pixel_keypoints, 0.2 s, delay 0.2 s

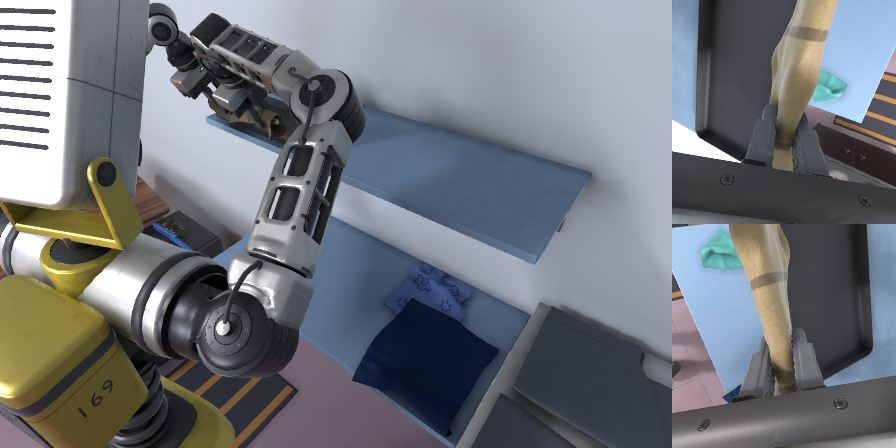R -156 -226 860, 23 41 88, 56 -80 22, 17. L -252 -276 927, 39 49 78, -56 80 -22, 16. Base. Camera 873, -3 -78 -63

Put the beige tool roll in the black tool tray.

R413281528433348525440332523 L368259523396327522404313520
